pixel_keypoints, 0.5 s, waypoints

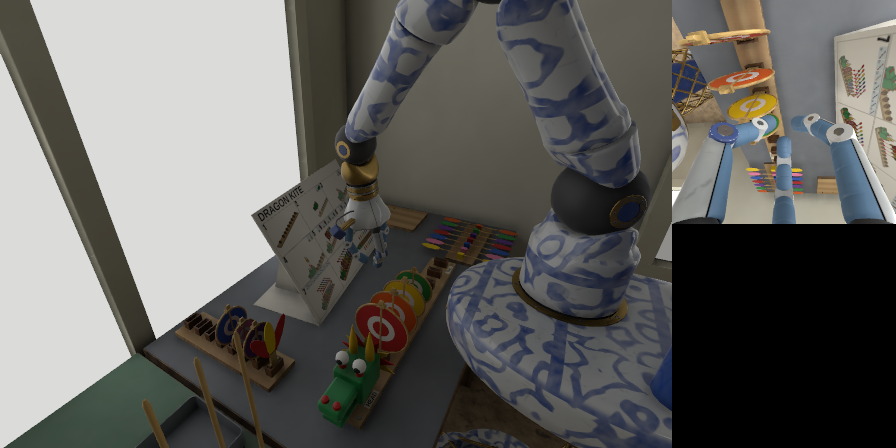R 79 70 750, 18 85 50, -34 -42 84, 21, tips 0 -19 146, 16 9 146, -16 9 147. Base. Camera 592, -4 -89 -46

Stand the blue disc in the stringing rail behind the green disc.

R431503441441588445442572441t500500500i500500500m500500500
